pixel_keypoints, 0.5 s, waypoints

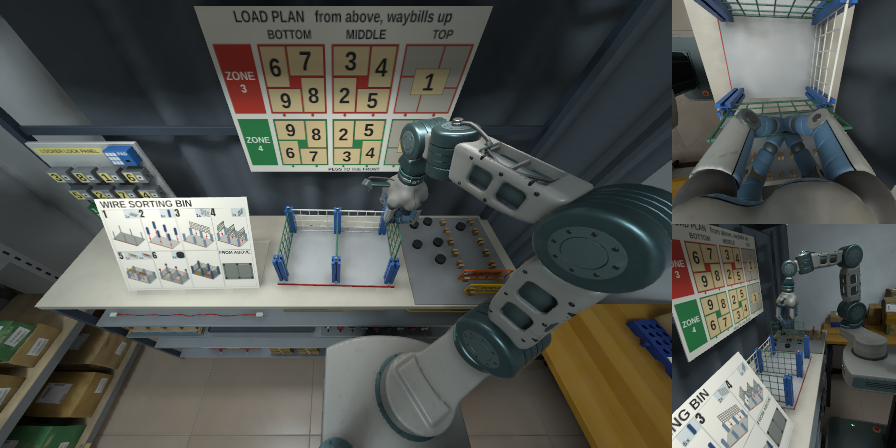R 172 -19 651, 0 56 83, 72 -57 38, 0, tips 0 -8 154, 9 0 155, 0 10 156, -9 0 155. Base. Camera 1553, 0 -65 -76

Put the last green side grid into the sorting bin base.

R561481605551518590555512589t501511493i486503492m503483489r508504496
